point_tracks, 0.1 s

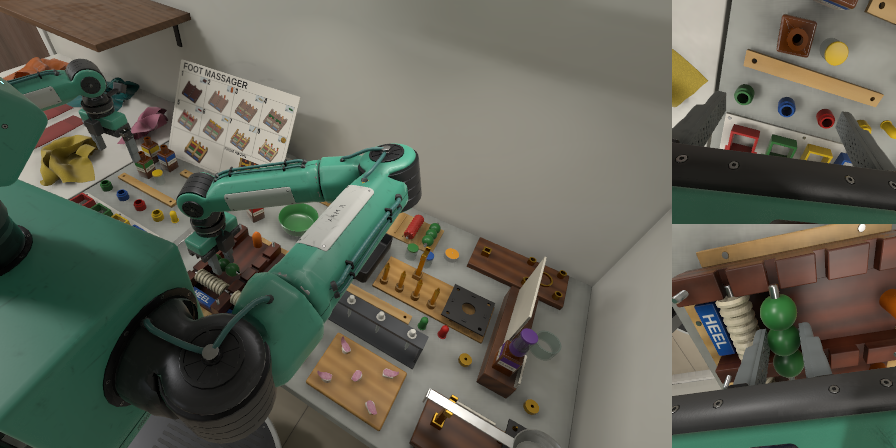R -265 93 878, 0 71 70, 51 -60 61, 30. L -603 -201 1035, -6 69 72, 92 32 -23, 110. Base. Camera 780, 6 -68 -73
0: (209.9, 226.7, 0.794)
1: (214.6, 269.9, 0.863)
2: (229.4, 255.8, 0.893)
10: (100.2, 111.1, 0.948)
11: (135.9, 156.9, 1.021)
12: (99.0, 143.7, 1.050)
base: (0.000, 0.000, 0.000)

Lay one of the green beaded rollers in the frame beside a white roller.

0: (210.1, 229.0, 0.800)
1: (219.2, 267.5, 0.878)
2: (225.3, 261.6, 0.890)
10: (100.2, 111.1, 0.949)
11: (135.9, 156.9, 1.021)
12: (99.0, 143.7, 1.050)
